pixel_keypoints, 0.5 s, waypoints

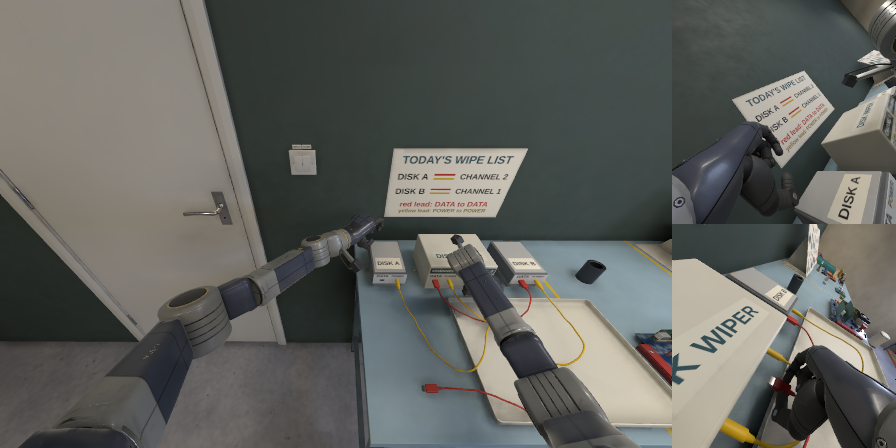R 433 222 777, 0 69 72, 100 -1 1, 5, tips 18 32 106, 18 60 108, 7 45 62, -10 44 56, -22 42 51. L 127 37 791, 53 28 80, -53 85 6, 15, tips 17 -25 106, 17 -69 107, 6 -43 75, -10 -40 66, -21 -39 60. Base. Head 0 37. Camera 685, 0 -79 -61

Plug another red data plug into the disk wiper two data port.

R650565524632598517637598517t500507496i502490495m500500500r500500501l501499501 L522501500535525500543507500t500500500i500500500m500500500r500500501l501500500
